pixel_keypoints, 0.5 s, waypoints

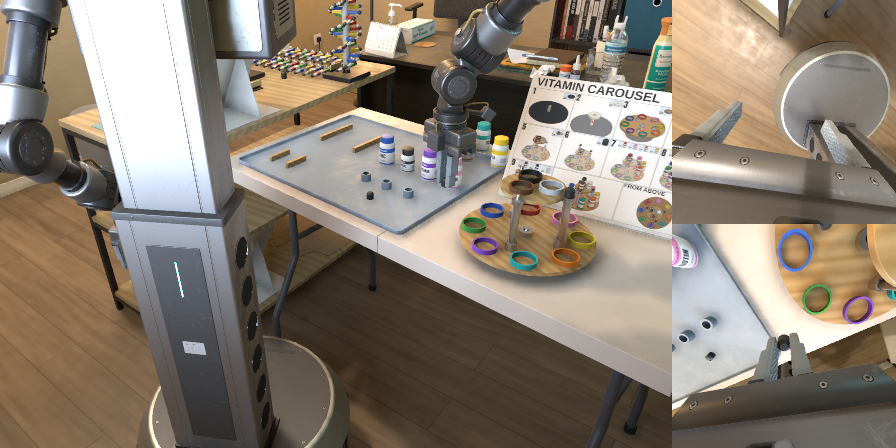R 234 -96 1172, 3 86 51, 51 43 -75, 17. L -480 106 1392, 7 81 58, 95 12 -28, 110. Base. Camera 1373, -3 -86 -51

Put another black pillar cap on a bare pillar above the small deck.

R666337397653424399665429408 L297504500 B500500500
